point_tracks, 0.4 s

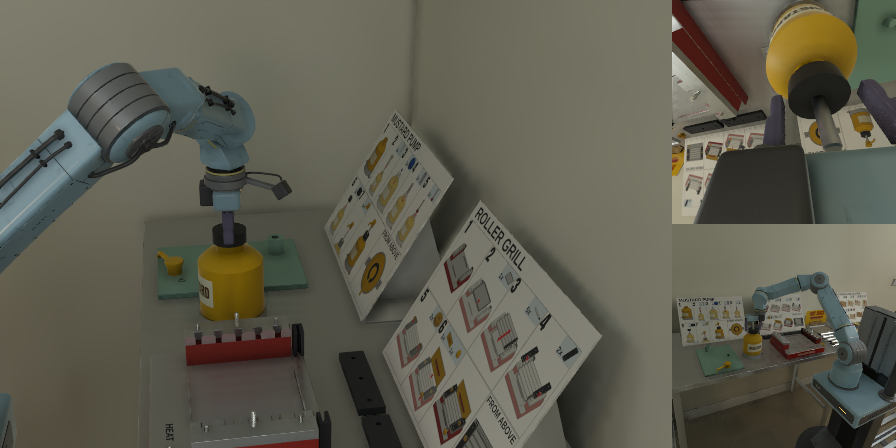R -177 19 1488, 0 92 39, -10 -39 91, 72. Base. Camera 784, 1 -92 -39
0: (224.4, 165.7, 1.441)
1: (227.5, 245.8, 1.446)
2: (227.8, 223.3, 1.530)
base: (0.000, 0.000, 0.000)

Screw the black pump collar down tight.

0: (224.7, 165.6, 1.443)
1: (228.3, 245.5, 1.449)
2: (227.8, 223.1, 1.533)
